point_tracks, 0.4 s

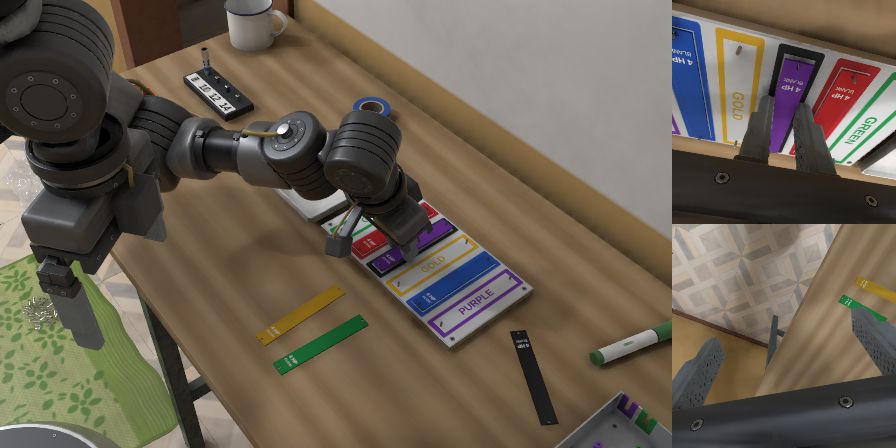R -179 45 615, 0 70 72, 26 -69 67, 110. L 88 28 973, 28 50 82, -61 -56 55, 19. Camera 746, 0 -70 -72
0: (86.3, 170.1, 0.529)
1: (83.9, 338.9, 0.571)
2: (154.5, 223.3, 0.658)
10: (380.6, 195.8, 0.874)
11: (391.6, 235.5, 0.983)
12: (410.8, 252.4, 0.962)

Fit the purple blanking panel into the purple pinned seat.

0: (85.8, 169.8, 0.528)
1: (83.5, 338.7, 0.571)
2: (154.1, 223.1, 0.658)
10: (384.4, 187.3, 0.857)
11: (399.9, 232.7, 0.961)
12: (410.1, 241.5, 0.950)
